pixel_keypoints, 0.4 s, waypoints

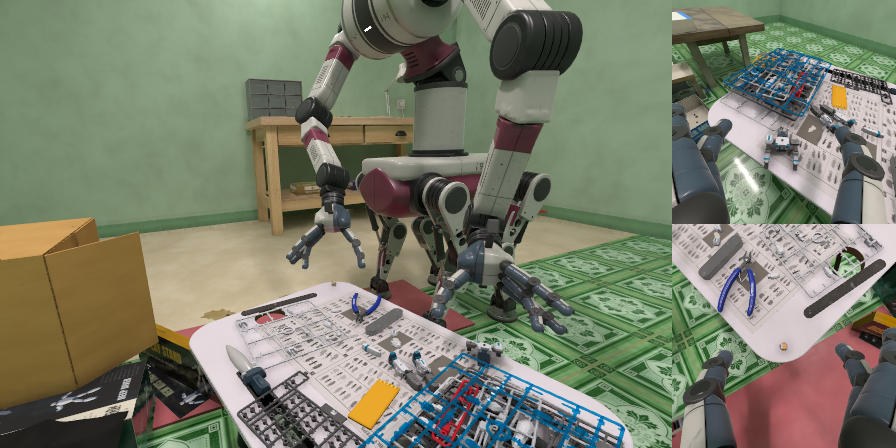R -8 94 798, 0 94 -35, -100 2 4, 120, tips 0 -70 146, 23 102 129, 0 67 147, -23 103 129. L 233 142 505, -31 63 -71, -93 -4 37, 122, tips 0 71 145, 23 -102 129, 0 -69 147, -23 -103 129. Camera 608, -3 -97 -24

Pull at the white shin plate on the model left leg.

R491479499514545501470547489t500513500i500500500m500480500r500500500 L652550478608626499684640481t500486500i500501500m500519500r500500500
